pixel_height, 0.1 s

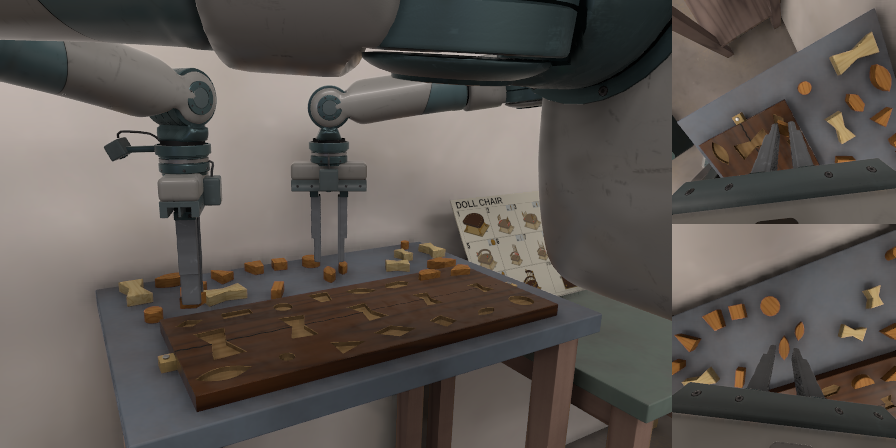R -11 271 896, 0 100 0, 100 0 0, 30. L -196 257 670, 0 100 0, -14 0 99, 17. Base. Camera 318, 0 23 97, 100 0 0

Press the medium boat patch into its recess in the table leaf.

R328266022499500500501 L188302048500500500491 B500500500
